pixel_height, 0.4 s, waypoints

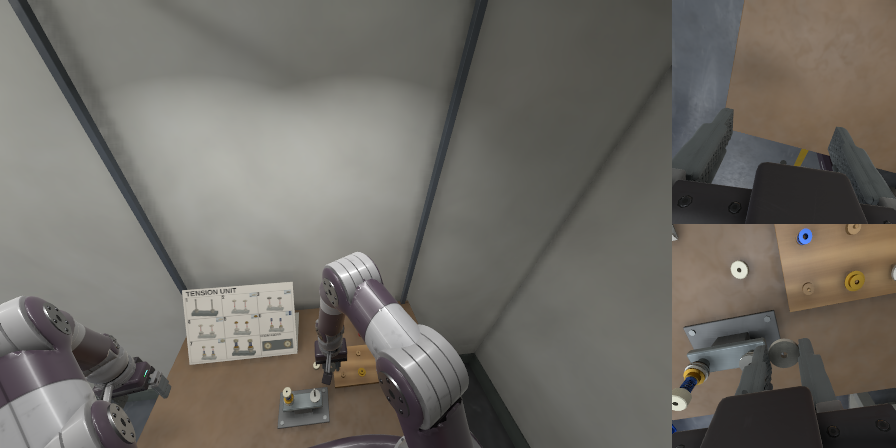R -14 796 348, 1 100 0, 99 -1 10, 29. L -515 722 241, 0 100 0, 97 0 23, 94. Base. Camera 959, 0 56 83, 100 0 0

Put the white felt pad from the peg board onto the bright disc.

R312381189499500501494 L143395237 B500500500
